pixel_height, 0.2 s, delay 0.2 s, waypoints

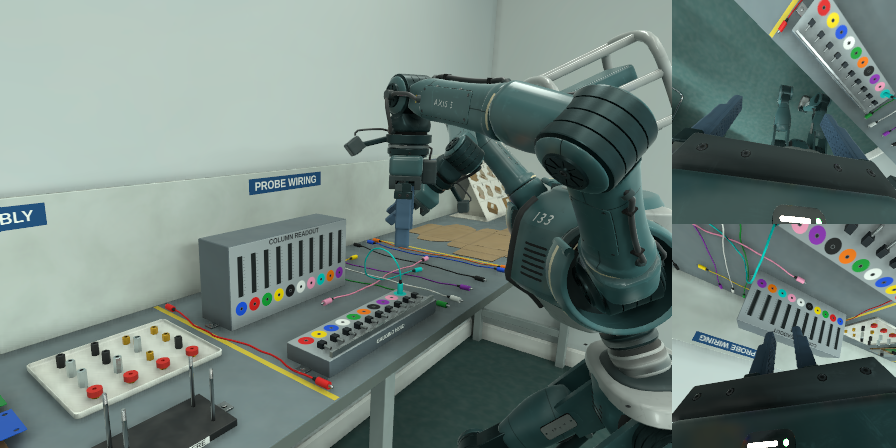R 129 205 1011, -60 67 43, -16 43 -89, 24. L 112 171 722, 0 100 0, 20 0 98, 110. Base. Camera 450, 0 22 98, 100 -1 0

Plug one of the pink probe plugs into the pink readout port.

R360188295547407458500 B500500500
